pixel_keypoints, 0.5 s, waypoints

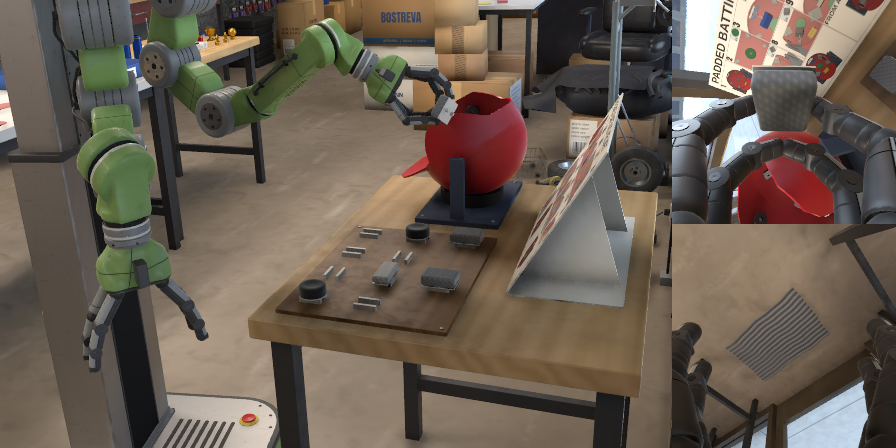R -260 160 1103, 6 93 37, 88 -22 42, 126, tips 18 -74 147, 18 74 147, -18 74 147, -18 -74 147. L 199 -224 1551, 88 48 8, -48 87 13, 37, tips 19 26 146, 18 -27 146, -18 -5 140, -18 5 140. Base. Camera 629, -6 -93 -36

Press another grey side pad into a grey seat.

R297553501257695500361650501r500500500 L558255543608306546613280561t500467485i500547476m500522487r500478486 B500500500
